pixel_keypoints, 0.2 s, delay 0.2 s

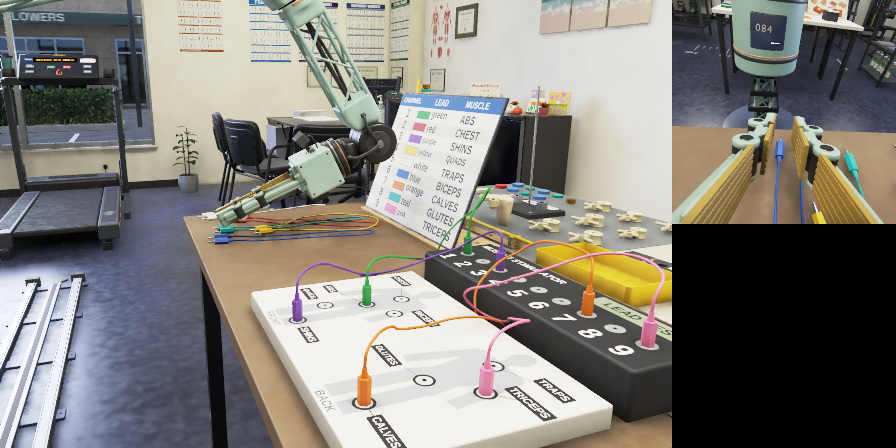R -221 -21 1167, -88 46 -8, -21 -24 95, 24. Base. Camera 1117, 0 -97 -25

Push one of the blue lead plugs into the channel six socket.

R445459505395501508394495503 B500500500
